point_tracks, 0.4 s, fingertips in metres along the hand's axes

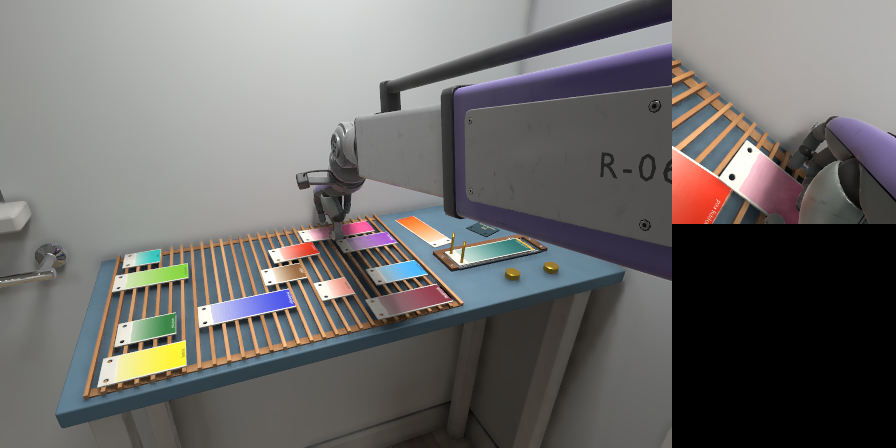R -15 14 810, 1 89 45, -33 -42 84, 25, tips 16 17 107, 16 79 105, 7 36 87, -9 32 79, -18 33 70. Base. Camera 396, -1 -89 -45
0: (325.8, 171.7, 0.756)
1: (330.9, 235.1, 0.791)
2: (323.6, 225.0, 0.829)
3 thumb: (0.016, 0.017, 0.107)
4 index: (0.016, 0.079, 0.105)
5 middle: (0.007, 0.036, 0.087)
6 ring: (-0.009, 0.032, 0.079)
7 little: (-0.018, 0.033, 0.070)
base: (0.000, 0.000, 0.000)

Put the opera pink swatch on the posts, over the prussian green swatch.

0: (326.0, 177.6, 0.763)
1: (330.9, 240.1, 0.798)
2: (323.5, 229.8, 0.836)
6 ring: (-0.009, 0.032, 0.078)
7 little: (-0.018, 0.033, 0.071)
base: (0.000, 0.000, 0.001)
